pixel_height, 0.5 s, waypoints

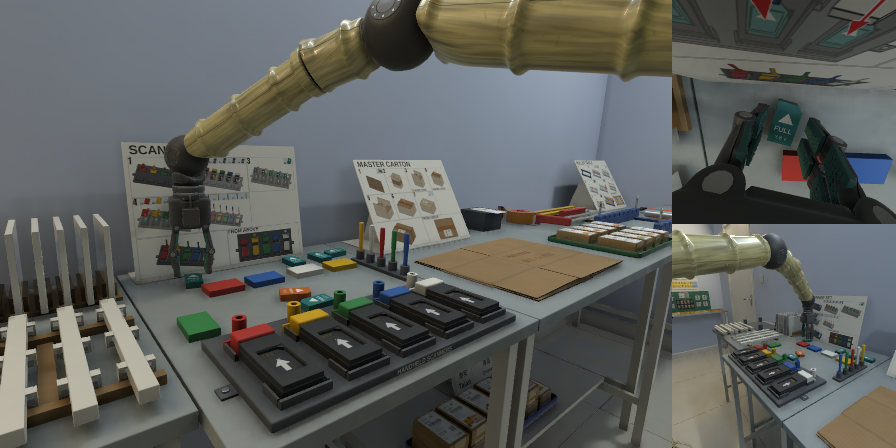R -304 253 818, 0 100 0, 92 0 39, 50. Base. Camera 297, 0 19 98, 100 -2 0

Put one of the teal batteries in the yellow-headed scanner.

R192272025499500501500 B500500500
